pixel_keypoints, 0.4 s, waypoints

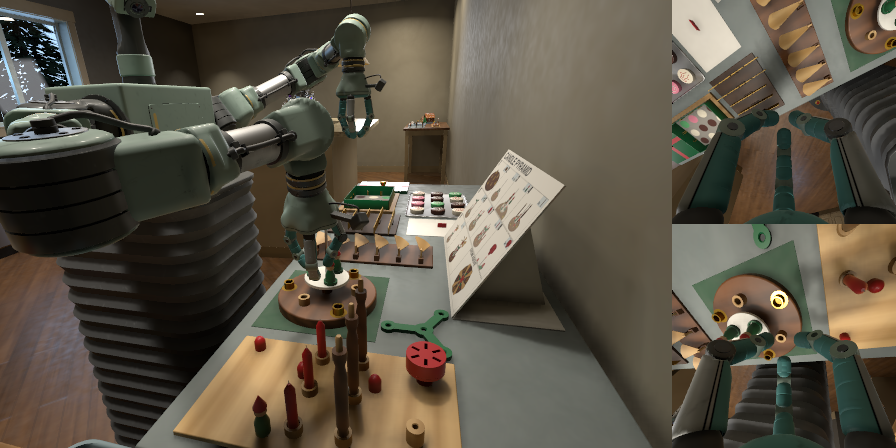R -35 71 611, 6 84 54, -87 31 -38, 27, tips 0 -21 146, 19 11 147, -19 11 147. L 51 -249 944, 4 94 33, -25 32 -91, 14, tips 0 15 147, 13 -8 147, -13 -8 147. Base. Camera 401, -4 -94 -33

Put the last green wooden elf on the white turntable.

R428522306469622289435625339t500501500i500500500m500500500 L516292499516363499519362499t500500500i500500500m500500500 B500500500
